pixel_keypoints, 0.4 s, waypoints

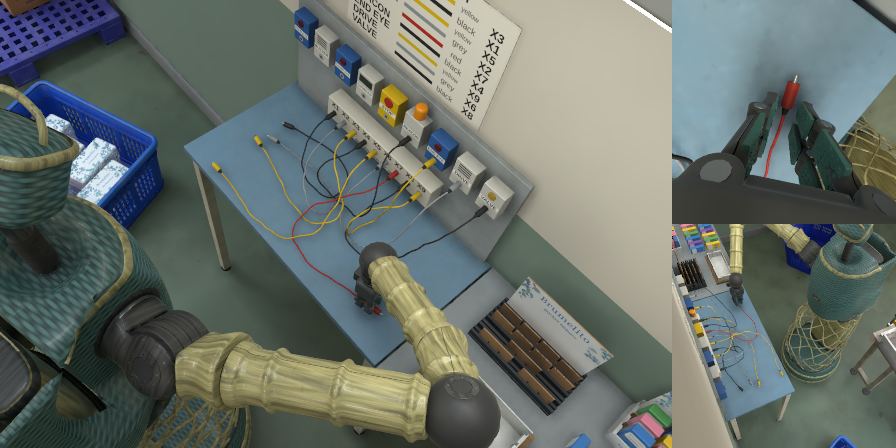R 84 197 1492, -5 50 87, -62 66 -41, 24. Base. Camera 2272, 6 -49 -87

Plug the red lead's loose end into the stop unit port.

R535587509536606509525625509 B500500500
